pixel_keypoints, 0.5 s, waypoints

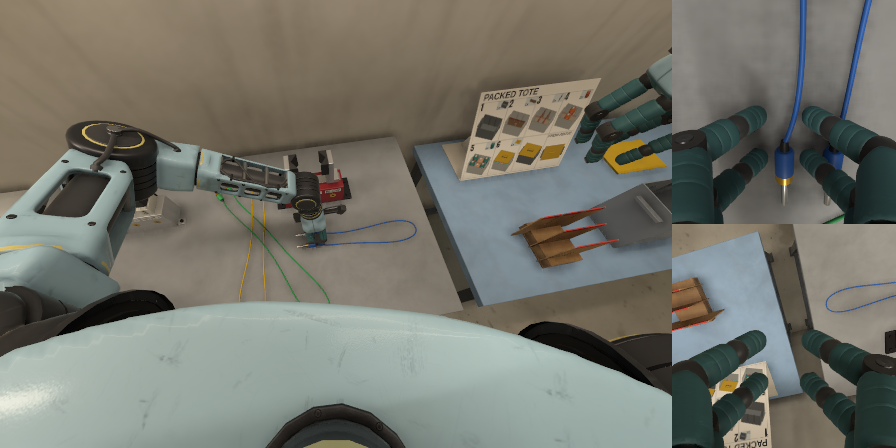R 383 -112 320, 0 43 90, -100 -7 3, 24, tips 19 -20 131, 19 20 131, -19 20 131, -19 -20 131. L -58 22 703, 5 42 90, 15 89 -43, 24, tips 19 20 131, 19 -20 131, -19 -20 131, -19 20 131. Base. Camera 1510, 0 -43 -90

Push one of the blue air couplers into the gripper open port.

R884238501785382500750379501t500501499i500500501m500500501r500500500 L475482504481516508480504498t500491500i500509500m500508500r500492500 B500500499
